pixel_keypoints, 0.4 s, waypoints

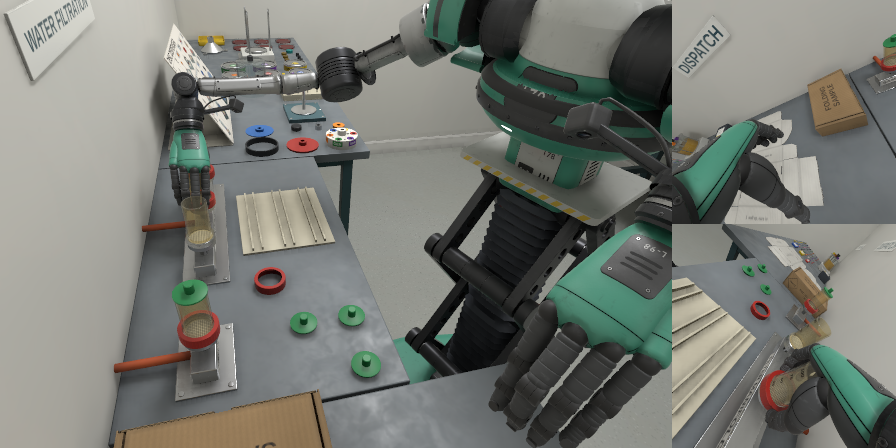R -289 -61 893, -12 83 55, 30 56 -77, 57, tips 15 11 124, 21 82 125, 4 82 125, -12 84 122, -27 85 109. L 180 120 348, -4 80 59, 82 -31 48, 96, tips 15 12 123, 21 -106 124, 4 -106 125, -13 -107 122, -28 -104 102. Camera 585, 3 -80 -60

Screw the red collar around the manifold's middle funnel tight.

R362382496371447494360468506t500512499i500494500m500497499r500492500l500494500 L774551501
